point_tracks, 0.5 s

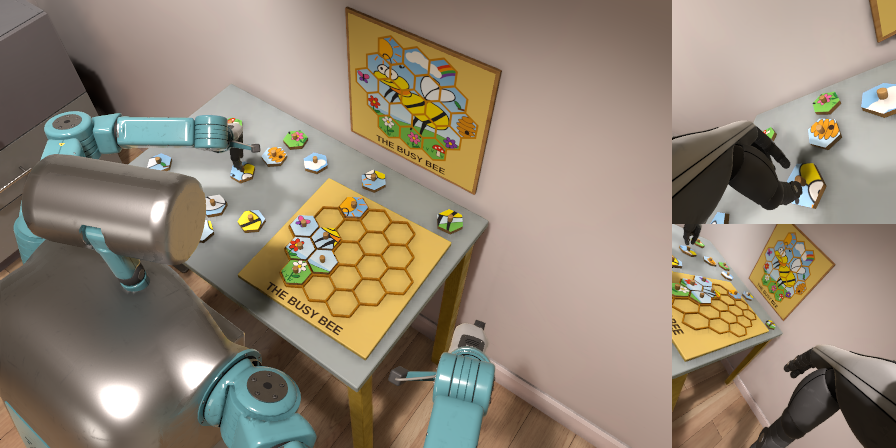R 196 231 953, 5 59 80, 40 -75 53, 96, tips 15 -12 123, 21 106 124, 4 106 125. L -234 -157 1445, 6 59 80, 3 80 -59, 12, tips 15 -28 124, 15 -66 126, 6 -44 74. Base. Camera 1104, -5 -60 -80
0: (467.0, 333.9, 0.857)
1: (446.9, 399.9, 0.923)
2: (467.7, 336.2, 0.984)
3: (0.015, -0.012, 0.123)
4: (0.021, 0.106, 0.124)
5: (0.004, 0.106, 0.125)
10: (228.6, 122.6, 1.348)
11: (238.1, 163.4, 1.435)
12: (239.0, 153.6, 1.454)
13: (0.015, -0.028, 0.124)
14: (0.015, -0.066, 0.126)
15: (0.006, -0.044, 0.074)
base: (0.000, 0.000, 0.000)

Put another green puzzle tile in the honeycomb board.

0: (467.1, 333.9, 0.857)
1: (447.0, 399.9, 0.923)
2: (467.8, 336.2, 0.984)
10: (230.8, 130.1, 1.368)
11: (239.9, 168.9, 1.457)
12: (240.5, 162.0, 1.471)
13: (0.015, -0.034, 0.123)
14: (0.016, -0.057, 0.124)
15: (0.006, -0.044, 0.072)
